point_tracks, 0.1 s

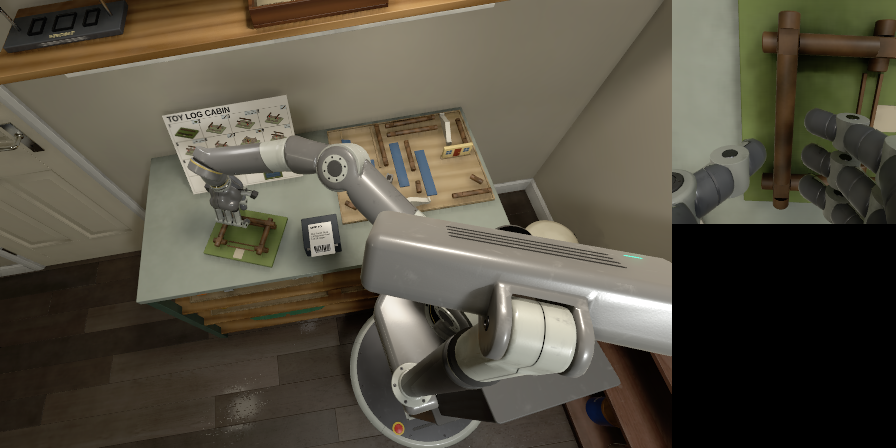R -322 -39 1216, 7 44 89, -23 88 -42, 28, tips 0 -27 176, 30 24 178, 0 25 178, -30 25 178. Base. Camera 1137, -7 -45 -89
0: (227.0, 192.9, 1.109)
1: (241.6, 205.3, 1.226)
2: (236.6, 217.6, 1.206)
3: (0.000, -0.027, 0.176)
4: (0.030, 0.024, 0.178)
5: (0.000, 0.025, 0.178)
6: (-0.030, 0.025, 0.178)
base: (0.000, 0.000, 0.000)

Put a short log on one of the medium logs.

0: (234.2, 188.1, 1.097)
1: (249.9, 198.1, 1.219)
2: (241.7, 216.5, 1.189)
3: (0.000, -0.041, 0.176)
4: (0.030, 0.038, 0.178)
5: (0.000, 0.039, 0.178)
6: (-0.030, 0.039, 0.178)
